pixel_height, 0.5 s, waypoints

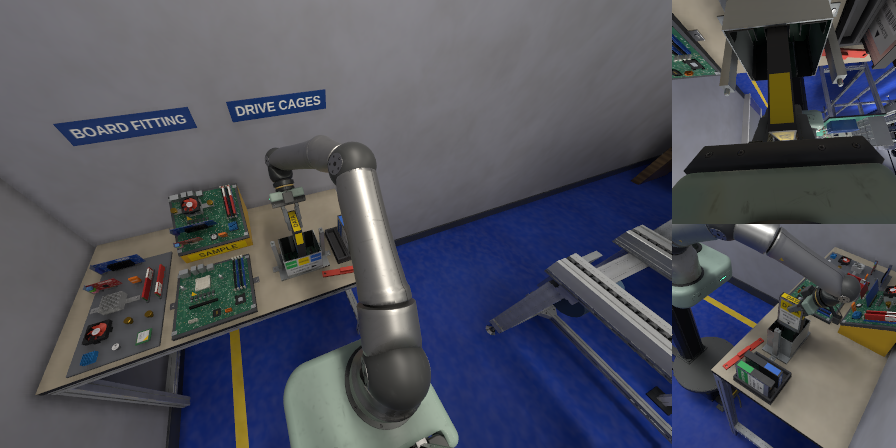R -139 569 502, 24 73 -64, 94 0 35, 26. Camera 783, 0 75 67, 100 0 0

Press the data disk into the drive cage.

R295232174500500500474
